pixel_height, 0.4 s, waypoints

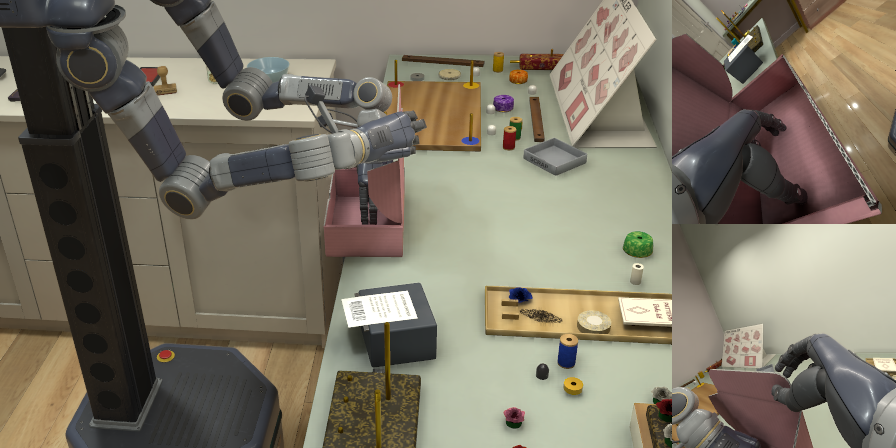R 85 717 1434, 26 47 85, 92 -37 -8, 18, tips 15 31 124, 24 64 125, 6 63 125, -10 40 66, -22 39 59. L 26 963 1559, 0 100 -1, 2 1 100, 90, tips 15 7 124, 24 -99 126, 7 -98 124, -9 -41 65, -22 -40 59. Base. Camera 978, -2 54 84, 100 4 0

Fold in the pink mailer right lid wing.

R400119268499500479492t500501500i500494500m500494500r500500500l500500500 L367213005502500501498t500498500i500500500m500499501r500500500l500500500 B500500500
